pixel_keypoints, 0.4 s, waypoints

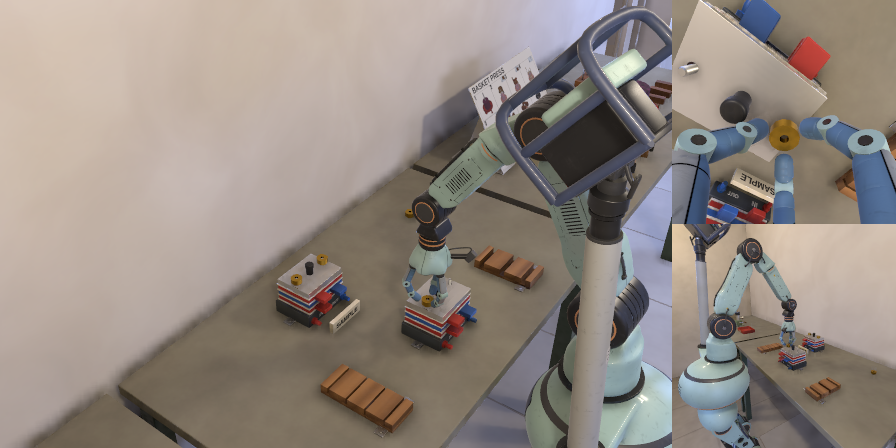R 214 166 1747, 2 82 57, -52 49 -70, 32, tips 0 -24 146, 21 12 147, -21 12 146. Base. Camera 1269, -2 -82 -57

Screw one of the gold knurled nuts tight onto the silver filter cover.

R593545501584595503597618498t500500500i500501500m499500500 B500500500
